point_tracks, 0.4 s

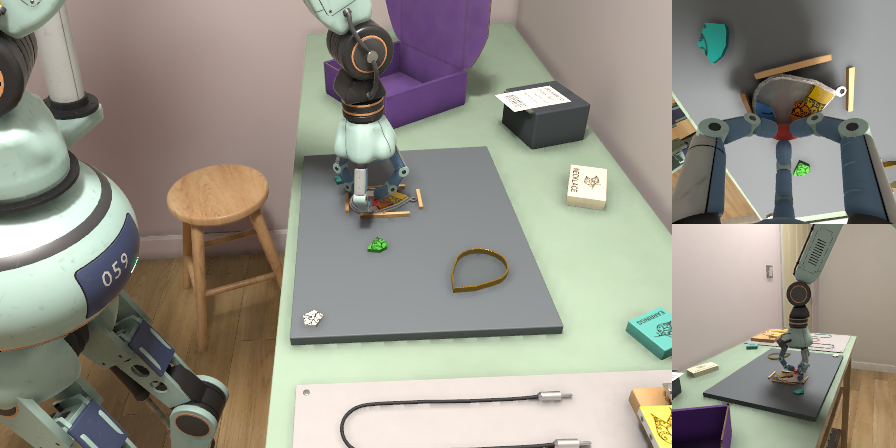R 52 -38 954, 8 80 60, 73 36 -58, 17, tips 0 -17 132, 14 8 133, -15 8 133. Base. Camera 570, -6 -81 -59
0: (363.8, 131.8, 0.882)
1: (359.3, 195.3, 0.965)
2: (377.1, 203.2, 0.943)
3: (0.000, -0.017, 0.132)
4: (0.014, 0.008, 0.133)
5: (-0.015, 0.008, 0.133)
base: (0.000, 0.000, 0.000)

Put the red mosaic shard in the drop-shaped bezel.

0: (366.3, 134.4, 0.887)
1: (363.0, 199.3, 0.964)
2: (373.4, 204.2, 0.952)
3: (0.000, -0.013, 0.131)
4: (0.008, 0.005, 0.129)
5: (-0.009, 0.005, 0.129)
